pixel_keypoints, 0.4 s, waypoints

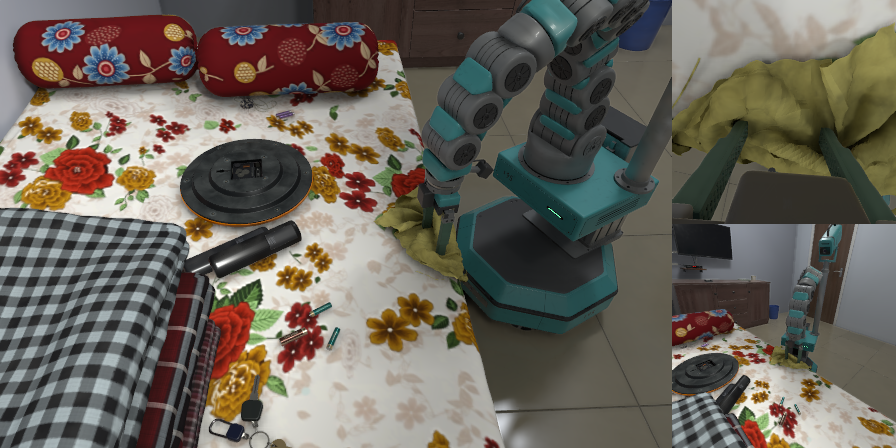R 196 25 1051, 1 71 70, -21 -68 70, 69. Camera 771, -1 -71 -70

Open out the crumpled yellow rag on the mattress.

R602469480607558484582514480
